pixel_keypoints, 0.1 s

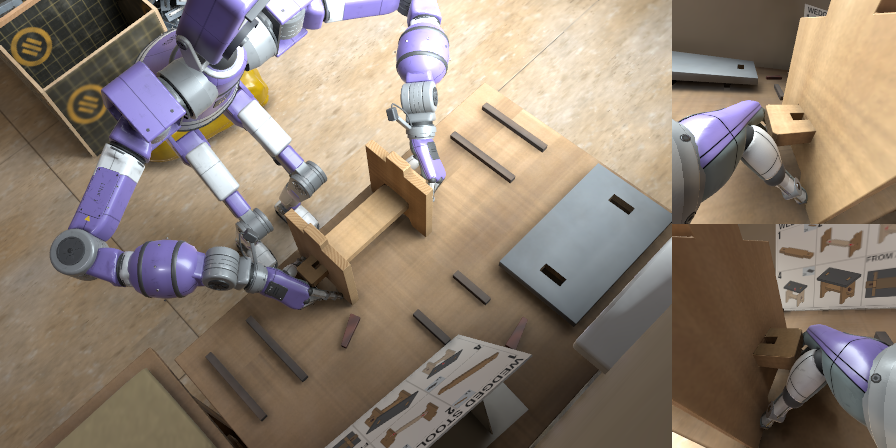R -34 116 1422, 59 -13 80, 68 62 -40, 69, tips 16 -10 123, 16 104 124, 6 44 74, -10 40 66. L 159 -54 1483, -42 77 48, -68 -62 40, 69, tips 15 10 123, 15 -104 124, 6 -44 74, -10 -40 66. Base. Camera 1332, -12 -45 -89

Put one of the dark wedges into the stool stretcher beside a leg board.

R443599494467565494492602496t499509501i499490501m500500500r500500500 L600390498560440497587472499t500491501i500510501m500500499r500500500 B500500500
